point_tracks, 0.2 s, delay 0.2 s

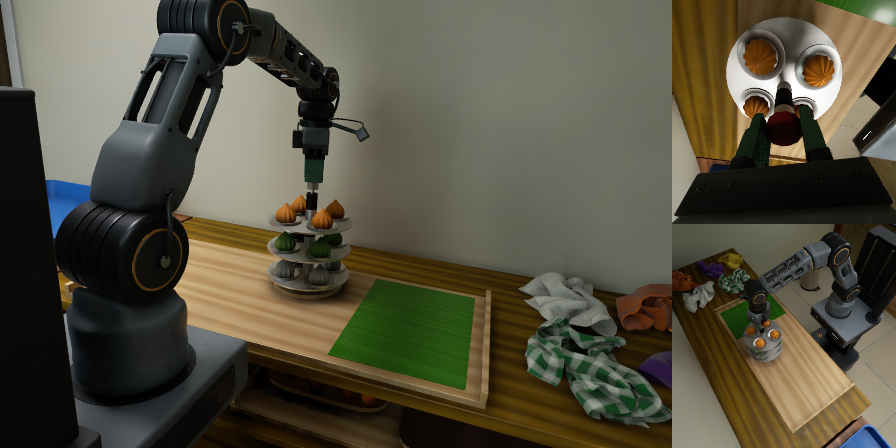R -49 -107 970, -6 95 30, 8 30 -95, 35. Base. Camera 466, 7 -95 -30
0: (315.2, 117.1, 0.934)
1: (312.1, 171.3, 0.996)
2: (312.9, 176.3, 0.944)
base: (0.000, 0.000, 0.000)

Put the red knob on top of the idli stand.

0: (314.9, 120.8, 0.936)
1: (312.0, 175.0, 0.994)
2: (312.7, 179.4, 0.951)
